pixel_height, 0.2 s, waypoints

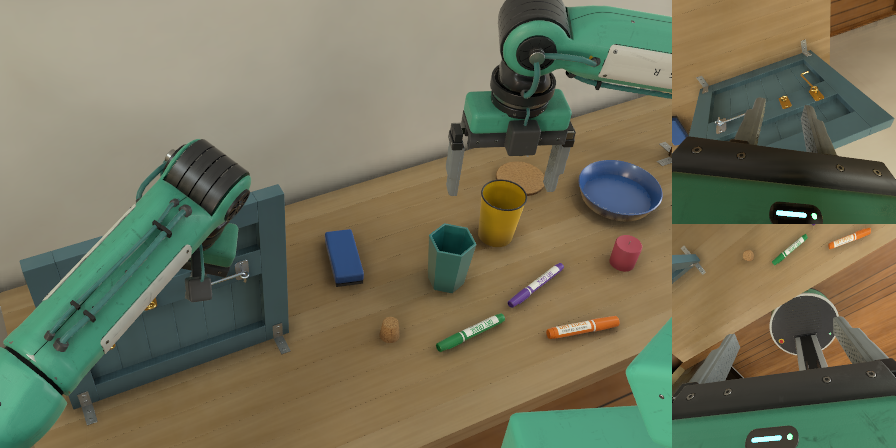R 215 670 749, 0 100 0, 100 0 8, 110. L -190 777 671, -32 94 14, -95 -32 -3, 43. Camera 1080, 1 71 71, 100 -2 0

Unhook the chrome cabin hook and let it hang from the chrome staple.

R501181410500500500500 L176287290506507517483
